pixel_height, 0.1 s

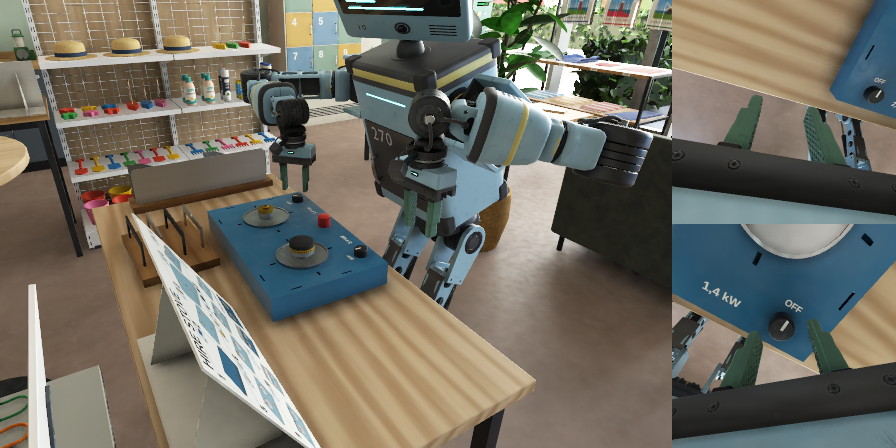R -114 505 1206, 0 100 -1, -97 0 25, 49. L 158 397 765, 1 100 -1, -56 1 83, 46. Base. Camera 614, 0 46 89, 100 0 0

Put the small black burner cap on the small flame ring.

R282182127501496500503 L419224216 B500500500
